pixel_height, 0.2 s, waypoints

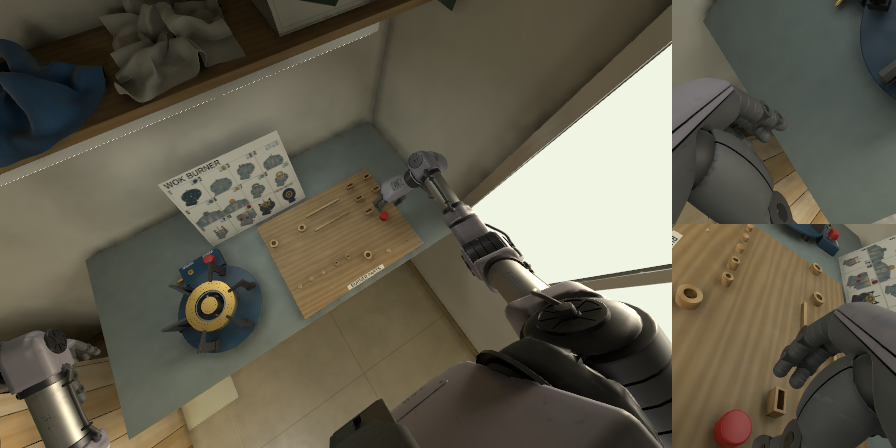R 197 827 395, -1 100 0, -96 -1 -29, 49, tips 15 15 124, 23 79 125, 5 79 125, -11 40 66, -27 38 59. L -577 650 -118, 10 81 -57, 56 -52 -65, 96, tips 15 12 123, 26 -105 124, 5 -106 125, -16 -106 122, -40 -102 103. Base. Camera 943, 0 93 36, 100 0 0

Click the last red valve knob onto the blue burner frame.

R387206103500500500499t500501500i500500500m500500500r500500499l500500500 L085373292 B500500500
